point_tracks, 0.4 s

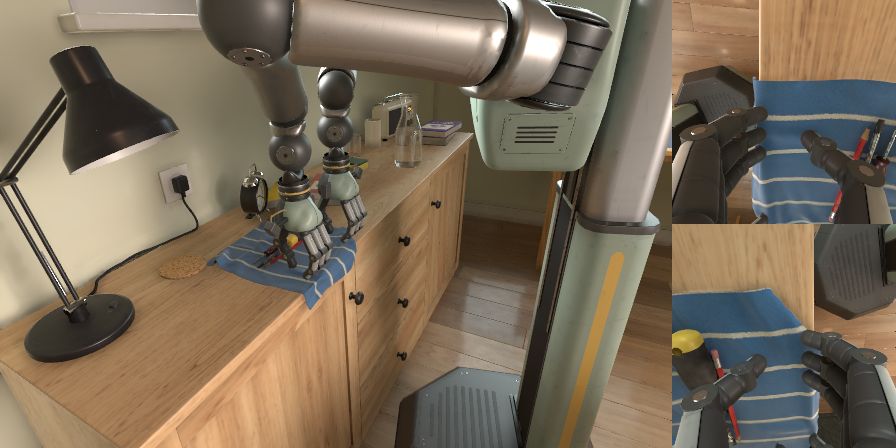R 8 14 923, 4 90 43, 86 19 -48, 34, tips 0 -27 145, 23 25 147, 0 25 147, -23 25 146. L -68 80 798, 6 91 42, -86 -16 48, 34, tips 0 26 145, 23 -25 146, 0 -25 147, -23 -25 146. Base. Camera 667, -6 -90 -43
0: (336.2, 180.4, 0.871)
1: (328.5, 226.7, 0.936)
2: (348.3, 231.2, 0.910)
3: (0.000, -0.027, 0.145)
4: (0.023, 0.025, 0.147)
5: (0.000, 0.025, 0.147)
6: (-0.023, 0.025, 0.146)
10: (295.5, 208.0, 0.748)
11: (290.8, 259.9, 0.810)
12: (312.5, 265.5, 0.785)
13: (0.000, 0.026, 0.145)
14: (0.023, -0.025, 0.146)
15: (0.000, -0.025, 0.147)
16: (-0.023, -0.025, 0.146)
base: (0.000, 0.000, 0.000)

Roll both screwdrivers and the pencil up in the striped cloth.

0: (336.8, 189.4, 0.879)
1: (328.9, 234.6, 0.944)
2: (348.7, 239.4, 0.918)
3: (0.000, -0.026, 0.145)
4: (0.023, 0.026, 0.146)
5: (0.000, 0.026, 0.147)
10: (297.3, 216.6, 0.756)
11: (292.5, 267.3, 0.819)
12: (314.2, 273.1, 0.793)
13: (0.000, 0.027, 0.145)
